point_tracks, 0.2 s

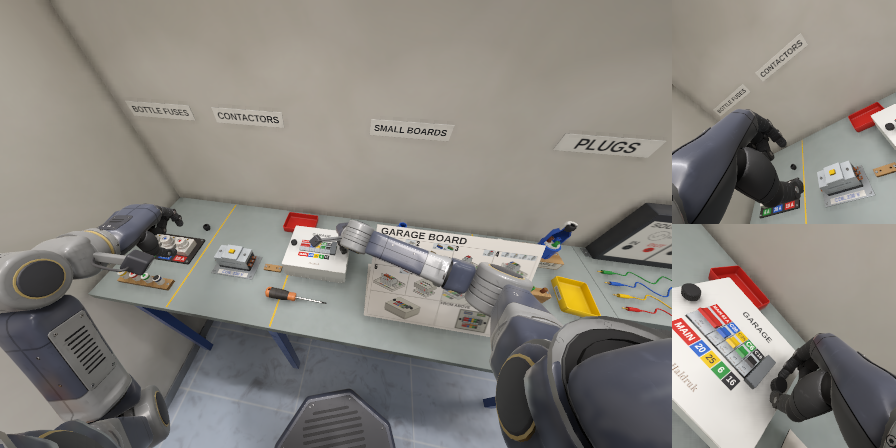R 23 79 775, 0 64 77, -12 -76 64, 7, tips 15 31 124, 16 63 125, 7 45 63, -10 43 56, -22 42 51. L -345 26 487, 0 33 94, 0 94 -33, 32, tips 15 -15 124, 15 -78 126, 7 -44 74, -10 -40 66, -22 -39 59. Base. Camera 725, 0 -67 -74
0: (342.7, 223.7, 0.682)
1: (342.4, 249.6, 0.766)
2: (341.3, 242.9, 0.783)
3: (0.015, 0.031, 0.124)
4: (0.016, 0.063, 0.125)
5: (0.007, 0.045, 0.063)
6: (-0.010, 0.043, 0.056)
7: (-0.022, 0.042, 0.051)
10: (124.5, 214.5, 0.374)
11: (170.5, 247.0, 0.478)
12: (176.2, 223.8, 0.495)
13: (0.015, -0.015, 0.124)
14: (0.015, -0.078, 0.126)
15: (0.007, -0.044, 0.074)
16: (-0.010, -0.040, 0.066)
17: (-0.022, -0.039, 0.059)
base: (0.000, 0.000, 0.000)

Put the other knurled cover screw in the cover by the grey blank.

0: (342.8, 223.5, 0.684)
1: (342.2, 248.8, 0.769)
2: (341.9, 243.9, 0.781)
3: (0.016, 0.043, 0.121)
4: (0.017, 0.051, 0.121)
5: (0.007, 0.045, 0.062)
7: (-0.021, 0.042, 0.050)
10: (124.7, 214.5, 0.374)
11: (170.6, 247.0, 0.478)
12: (176.2, 223.9, 0.496)
17: (-0.021, -0.039, 0.059)
